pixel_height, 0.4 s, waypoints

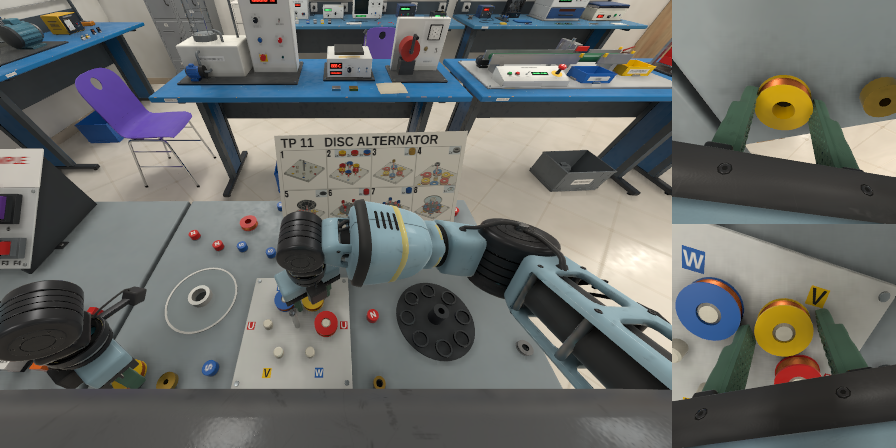R -51 488 199, 0 100 -1, 86 0 50, 55. L -384 499 62, -9 98 -15, 87 0 -50, 46. Base. Head 0 50. Camera 517, 0 77 64, 100 0 0

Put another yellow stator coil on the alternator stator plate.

R331290062500500500505 L142358052500500500491 B500500500 E497497
